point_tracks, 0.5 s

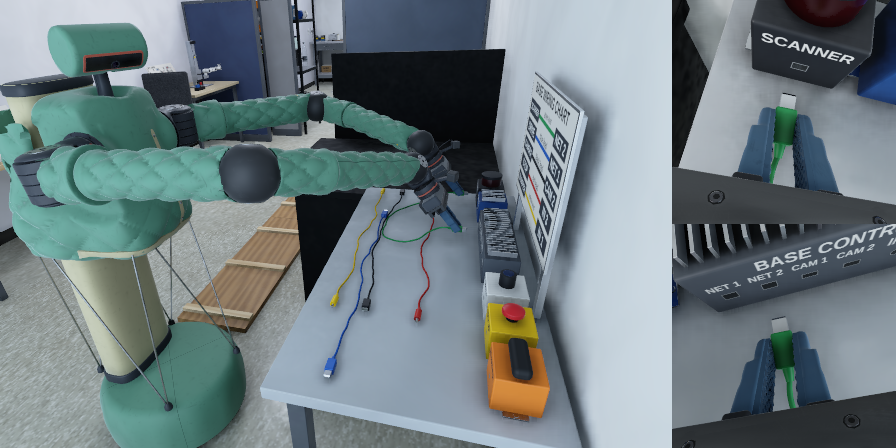R 338 5 1142, 63 75 17, -30 44 -84, 16. L 416 -113 1374, 66 72 19, -25 45 -86, 16. Base. Camera 586, -4 -89 -46
0: (429.5, 192.1, 1.121)
1: (455.2, 222.0, 1.157)
2: (454.5, 227.7, 1.127)
10: (436.1, 162.9, 1.351)
11: (457.9, 191.6, 1.359)
12: (457.8, 187.6, 1.389)
base: (0.000, 0.000, 0.000)

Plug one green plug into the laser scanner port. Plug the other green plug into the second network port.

0: (432.4, 194.6, 1.120)
1: (457.9, 225.1, 1.151)
2: (457.8, 228.3, 1.134)
10: (437.7, 163.4, 1.351)
11: (459.4, 191.3, 1.365)
12: (459.4, 189.0, 1.382)
base: (0.000, 0.000, 0.001)
